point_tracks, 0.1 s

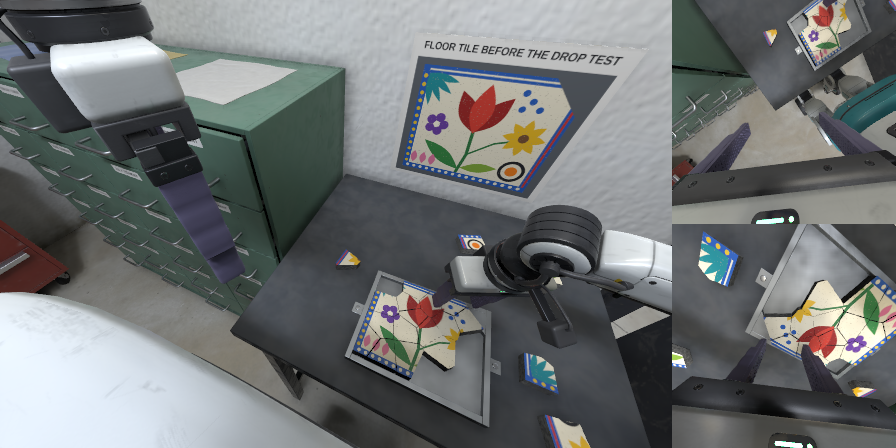R 239 151 484, 1 51 86, -100 -1 2, 65. L -144 2 266, 0 69 72, 63 56 -54, 128. Base. Camera 500, 0 -69 -72
0: (488.1, 280.4, 0.381)
1: (477.7, 299.9, 0.483)
2: (434.3, 299.0, 0.485)
10: (138.5, 111.7, 0.179)
11: (229.8, 269.6, 0.226)
12: (181.7, 191.4, 0.305)
base: (0.000, 0.000, 0.000)

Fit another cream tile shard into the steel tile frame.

0: (491.8, 277.1, 0.375)
1: (481.7, 298.6, 0.476)
2: (437.0, 295.6, 0.480)
10: (138.3, 111.6, 0.179)
11: (229.7, 269.6, 0.226)
12: (181.7, 191.4, 0.305)
